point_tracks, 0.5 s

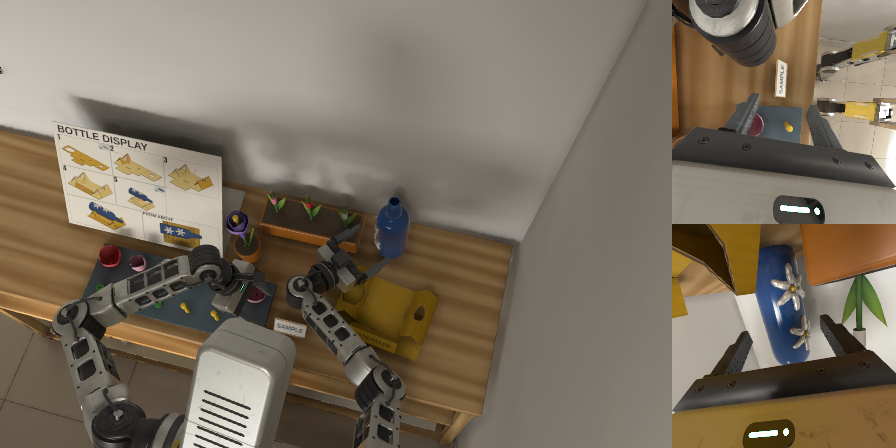R 80 51 1680, 77 -49 41, -62 -71 33, 95. L -171 186 1606, 45 51 73, -39 85 -35, 67. Camera 1673, -4 -39 -92
0: (329.6, 270.9, 1.631)
1: (385.0, 262.4, 1.661)
2: (353.6, 227.2, 1.699)
10: (229.2, 281.8, 1.517)
11: (250.7, 323.2, 1.590)
12: (267.2, 288.7, 1.621)

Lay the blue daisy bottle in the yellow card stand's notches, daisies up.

0: (348.5, 259.3, 1.653)
1: (402.7, 250.4, 1.684)
2: (370.8, 216.3, 1.721)
10: (229.2, 281.8, 1.517)
11: (250.7, 323.2, 1.590)
12: (267.2, 288.8, 1.621)
